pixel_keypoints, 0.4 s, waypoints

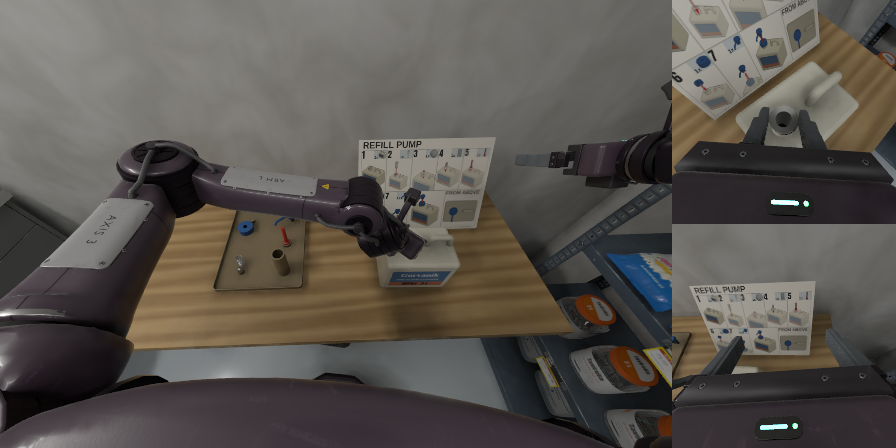R 418 -129 448, -10 -28 96, 99 -9 8, 110. L 180 30 583, 49 5 87, 72 54 -44, 39. Base. Camera 1512, 0 -62 -78

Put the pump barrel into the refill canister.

R795400500 L557516500583528495558504505 B500500500
